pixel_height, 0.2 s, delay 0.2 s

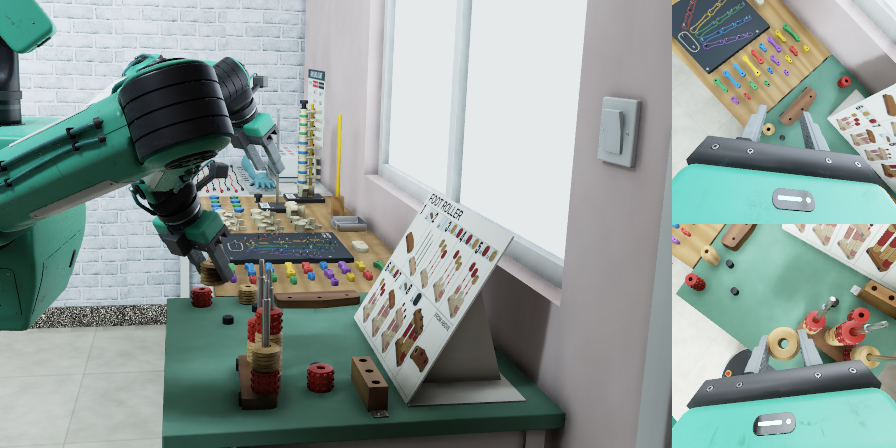R -187 354 1303, 33 83 46, 81 0 -58, 41. L -132 229 1682, 38 82 43, 75 0 -66, 51. Camera 523, 1 20 98, 100 -3 0

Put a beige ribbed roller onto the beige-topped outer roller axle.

R241255215500495500490 L267164294
